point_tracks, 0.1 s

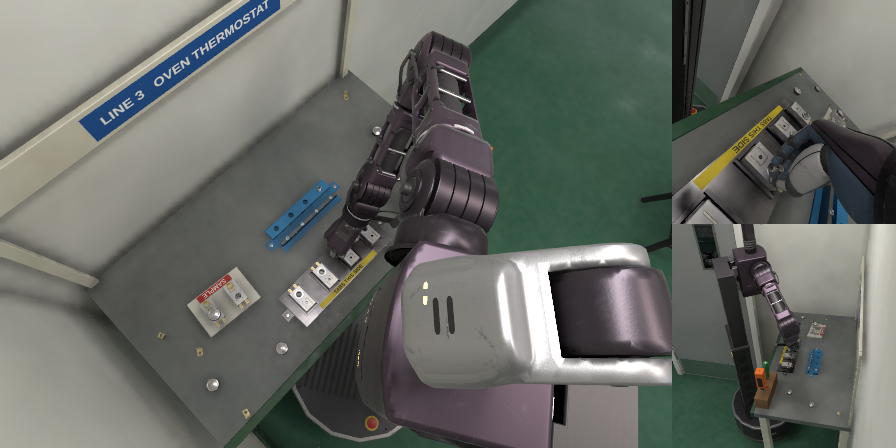R 19 58 993, -2 27 96, -63 74 -22, 6, tips 13 28 104, 20 46 105, 5 47 105, -8 35 50, -18 34 45. Base. Camera 1824, 6 -32 -95
0: (345.1, 235.2, 0.877)
1: (346.4, 243.5, 0.996)
2: (339.5, 251.7, 0.990)
3: (0.013, 0.028, 0.104)
4: (0.020, 0.046, 0.105)
5: (0.005, 0.047, 0.105)
6: (-0.008, 0.035, 0.050)
7: (-0.018, 0.034, 0.045)
base: (0.000, 0.000, 0.000)

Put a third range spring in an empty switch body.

0: (345.1, 235.3, 0.877)
1: (346.3, 243.5, 0.996)
2: (339.5, 251.7, 0.990)
3: (0.013, 0.027, 0.104)
4: (0.020, 0.047, 0.105)
5: (0.005, 0.048, 0.105)
7: (-0.017, 0.034, 0.045)
